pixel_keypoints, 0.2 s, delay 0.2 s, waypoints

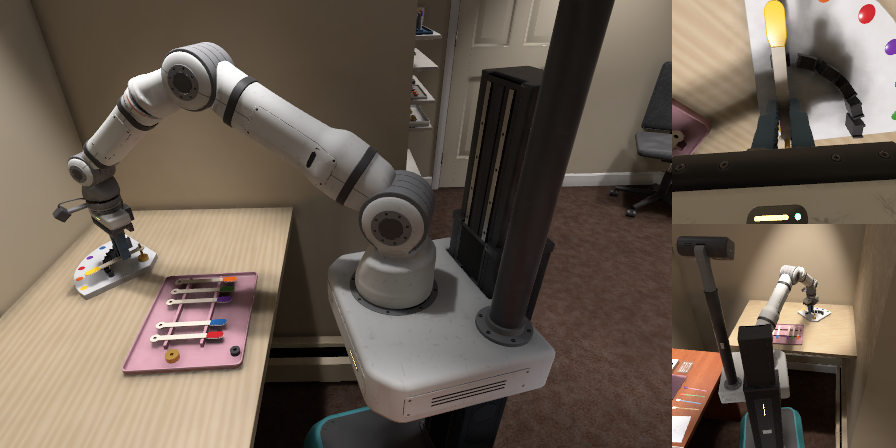R -515 69 991, 3 86 52, -76 -32 57, 11. Base. Camera 615, -2 -86 -51

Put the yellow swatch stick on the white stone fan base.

R273484505291550508287545502 B500500500
